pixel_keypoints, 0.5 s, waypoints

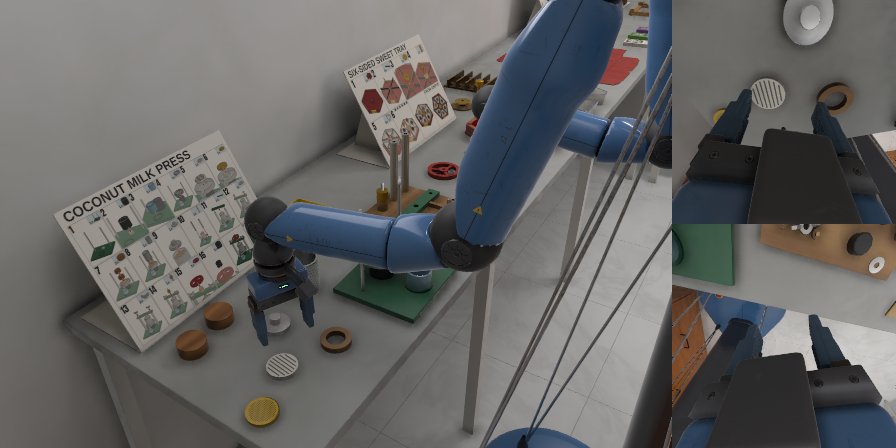R 314 -45 1274, 5 84 54, 21 -54 82, 61. L -90 184 1055, 8 85 52, 88 -30 36, 78. Base. Camera 788, -6 -84 -54

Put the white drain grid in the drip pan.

R649392500 L436613493468675495419706494 B500500500
